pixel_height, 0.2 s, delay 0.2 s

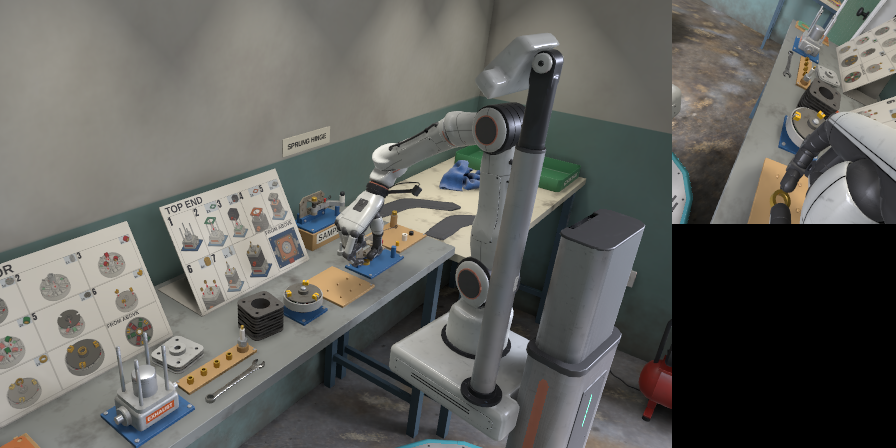R 117 779 1395, 12 99 -2, -76 8 -64, 6, tips 25 47 155, 26 84 156, 9 64 89, -14 61 80, -31 59 72. Base. Camera 875, 2 43 90, 100 -5 0

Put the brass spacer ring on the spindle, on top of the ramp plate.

R327272098505496506494t501511495i501491495m500499501r500500500l501500501 B500500500
